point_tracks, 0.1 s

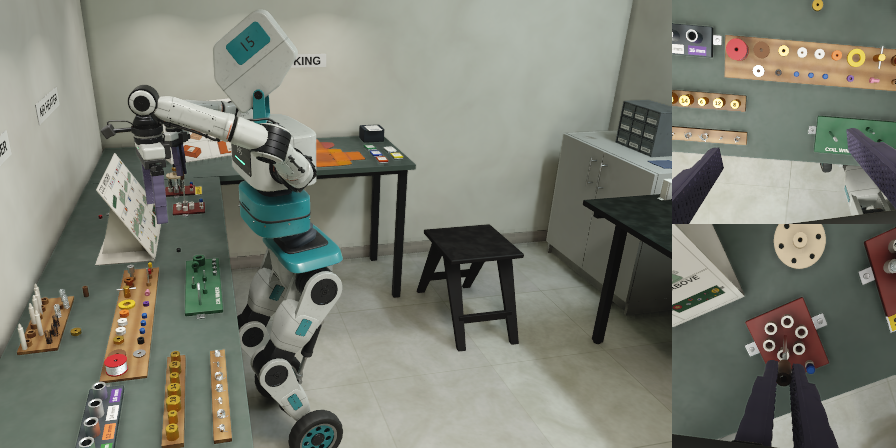R -607 -205 2342, 7 93 37, 33 -37 87, 14. L -431 -38 1431, -1 92 39, -43 -36 83, 128. Base. Camera 899, 1 -92 -39
0: (175.5, 141.1, 2.298)
1: (178.2, 172.2, 2.327)
2: (183.0, 169.7, 2.356)
10: (150.0, 159.1, 1.383)
11: (150.3, 197.2, 1.492)
12: (161.5, 218.0, 1.369)
base: (0.000, 0.000, 0.000)

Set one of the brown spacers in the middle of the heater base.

0: (175.8, 143.3, 2.301)
1: (178.5, 174.4, 2.331)
2: (183.1, 171.9, 2.360)
